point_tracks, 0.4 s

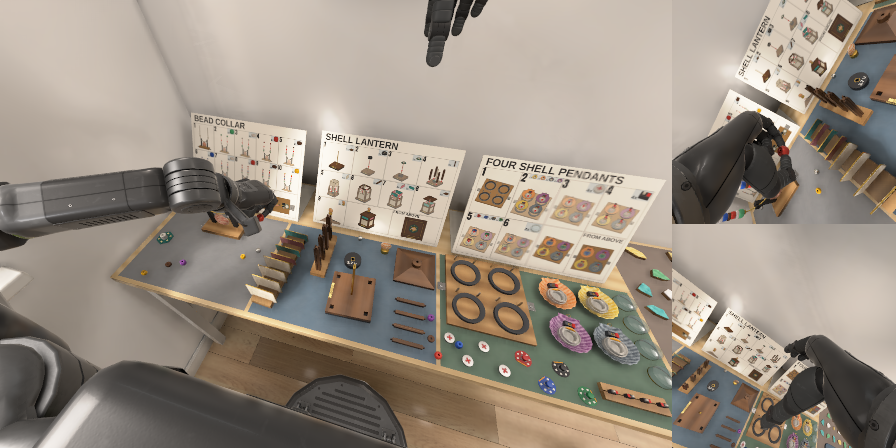R 115 -215 284, 0 65 76, 25 -74 63, 96, tips 15 -12 123, 21 106 124, 4 106 125, -13 107 122, -28 104 102. L -183 -11 589, -19 52 83, -58 62 -53, 4, tips 18 -33 106, 18 -60 108, 6 -44 68, -10 -41 60, -21 -40 55. Base. Head 15 49. Camera 656, 0 -65 -76
0: (480.9, -150.8, 0.193)
1: (434.4, 51.6, 0.248)
2: (434.4, 25.1, 0.321)
3: (0.015, -0.012, 0.123)
4: (0.021, 0.106, 0.124)
5: (0.004, 0.106, 0.125)
6: (-0.013, 0.107, 0.122)
7: (-0.028, 0.104, 0.102)
10: (254.7, 186.0, 0.490)
11: (254.9, 221.6, 0.583)
12: (262.4, 215.5, 0.596)
13: (0.018, -0.033, 0.106)
14: (0.018, -0.060, 0.108)
15: (0.006, -0.044, 0.068)
16: (-0.010, -0.041, 0.060)
17: (-0.021, -0.040, 0.055)
base: (0.000, 0.000, 0.000)
head: (0.258, 0.856)

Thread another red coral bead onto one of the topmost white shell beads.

10: (217.7, 155.4, 0.503)
11: (222.2, 197.5, 0.590)
12: (227.5, 191.7, 0.604)
13: (0.018, -0.035, 0.105)
14: (0.019, -0.058, 0.107)
15: (0.006, -0.044, 0.067)
head: (0.257, 0.855)
